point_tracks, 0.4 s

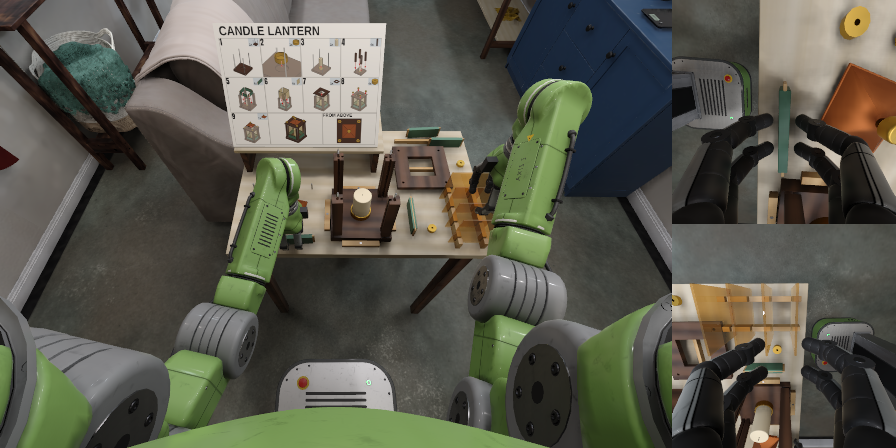R 345 -58 689, 0 50 86, 2 86 -50, 40, tips 19 -28 147, 18 28 147, -18 28 147, -18 -28 147. L -116 35 809, 0 50 87, -5 -86 50, 24, tips 18 20 146, 18 -20 146, -18 -20 146, -18 20 146. Base. Camera 1552, 0 -50 -87
0: (509.7, 162.7, 0.585)
1: (480.1, 187.4, 0.704)
2: (487.0, 208.7, 0.674)
3: (0.019, -0.028, 0.147)
4: (0.018, 0.028, 0.147)
5: (-0.018, 0.028, 0.147)
6: (-0.018, -0.028, 0.147)
10: (286.3, 212.3, 0.705)
11: (292.7, 228.7, 0.820)
12: (292.4, 243.0, 0.798)
13: (0.018, 0.020, 0.146)
14: (0.018, -0.020, 0.146)
15: (-0.018, -0.020, 0.146)
16: (-0.018, 0.020, 0.146)
base: (0.000, 0.000, 0.000)

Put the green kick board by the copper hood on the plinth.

0: (509.5, 162.6, 0.586)
1: (480.0, 187.4, 0.704)
2: (486.9, 208.6, 0.674)
10: (286.5, 212.5, 0.706)
11: (292.8, 230.9, 0.817)
12: (292.6, 240.9, 0.802)
13: (0.018, 0.013, 0.146)
14: (0.018, -0.012, 0.146)
15: (-0.018, -0.013, 0.146)
16: (-0.018, 0.014, 0.146)
